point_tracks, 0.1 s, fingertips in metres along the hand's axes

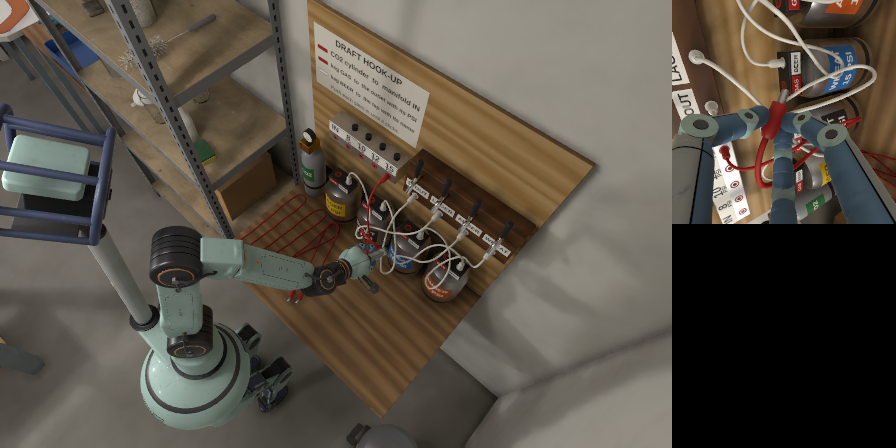R 122 83 1235, 67 -24 71, -65 27 71, 6, tips 0 -23 145, 4 1 147, -5 2 147. Base. Camera 1444, 0 -49 -87
0: (350.4, 264.1, 1.150)
1: (379.9, 250.3, 1.226)
2: (373.5, 252.3, 1.244)
3 thumb: (0.000, -0.023, 0.145)
4 index: (0.004, 0.001, 0.147)
5 middle: (-0.005, 0.002, 0.147)
base: (0.000, 0.000, 0.000)

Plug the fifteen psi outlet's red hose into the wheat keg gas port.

0: (360.3, 260.2, 1.159)
1: (390.8, 246.1, 1.232)
2: (374.8, 247.6, 1.269)
3 thumb: (0.000, 0.005, 0.129)
4 index: (-0.032, -0.019, 0.108)
5 middle: (0.032, -0.018, 0.108)
